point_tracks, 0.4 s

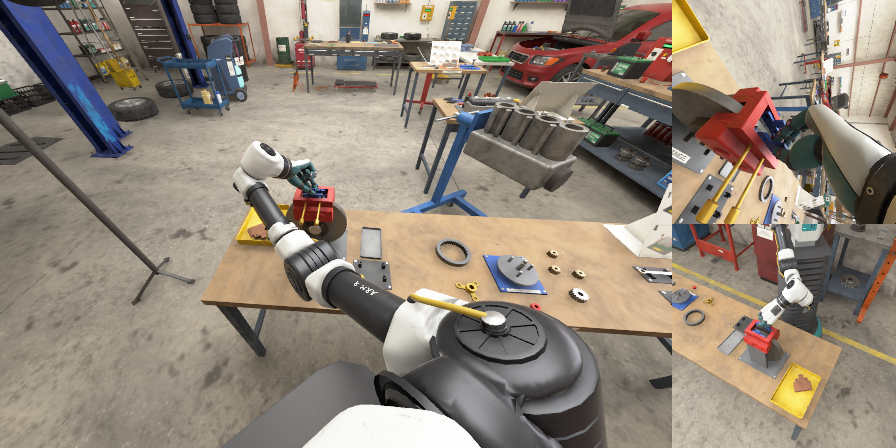R -78 -112 743, 59 59 55, 6 -71 70, 0, tips 16 38 124, 24 54 125, 7 54 125, -10 43 56, -22 42 51. Base. Head -35 44. Camera 748, 1 -71 -71
0: (285.7, 162.6, 0.678)
1: (311.1, 191.2, 0.736)
2: (311.9, 187.5, 0.750)
3: (0.016, 0.038, 0.124)
4: (0.024, 0.054, 0.125)
5: (0.007, 0.054, 0.125)
6: (-0.010, 0.043, 0.056)
7: (-0.022, 0.042, 0.051)
base: (0.000, 0.000, 0.000)
head: (-0.618, 0.774)

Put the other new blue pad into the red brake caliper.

0: (286.1, 166.9, 0.685)
1: (311.3, 194.5, 0.746)
2: (312.0, 190.7, 0.759)
3: (0.018, 0.053, 0.119)
4: (0.022, 0.046, 0.123)
5: (0.006, 0.047, 0.121)
7: (-0.021, 0.042, 0.051)
